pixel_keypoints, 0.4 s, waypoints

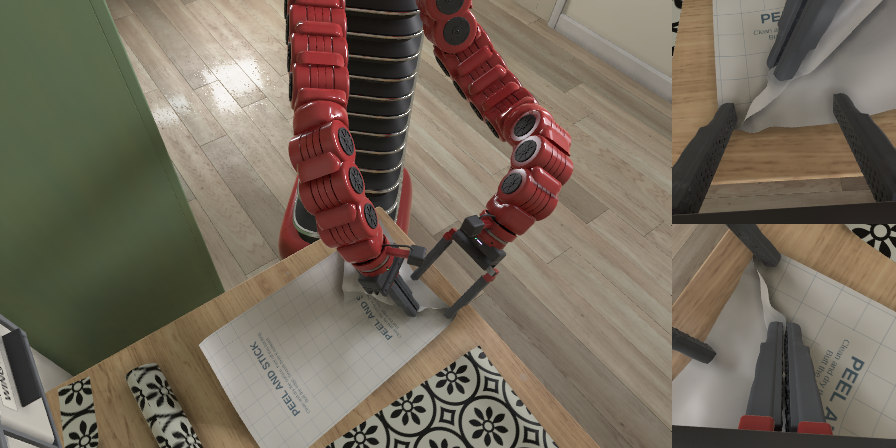R 134 148 846, 50 64 58, -45 76 -47, 2. L 176 123 856, -58 73 36, -57 -68 47, 80. Camera 1595, 0 -57 -82

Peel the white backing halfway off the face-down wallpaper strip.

R543564506574618504570630507 L625503513565558499608610506
